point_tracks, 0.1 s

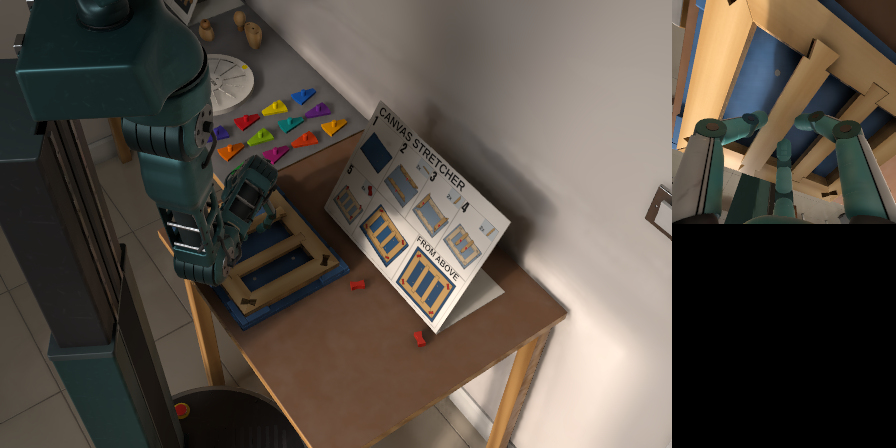R -194 9 1831, 0 65 76, 56 63 -54, 34, tips 0 -31 152, 20 12 151, -19 11 151. Base. Camera 1457, 0 -64 -76
0: (243.3, 190.7, 1.740)
1: (241.8, 219.5, 1.846)
2: (254.1, 234.8, 1.817)
3: (0.000, -0.031, 0.152)
4: (0.020, 0.012, 0.151)
5: (-0.019, 0.011, 0.151)
base: (0.000, 0.000, 0.000)

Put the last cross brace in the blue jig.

0: (243.9, 191.5, 1.741)
1: (244.0, 221.8, 1.843)
2: (253.1, 232.9, 1.823)
3: (0.000, -0.021, 0.149)
4: (0.019, 0.006, 0.150)
5: (-0.018, 0.004, 0.149)
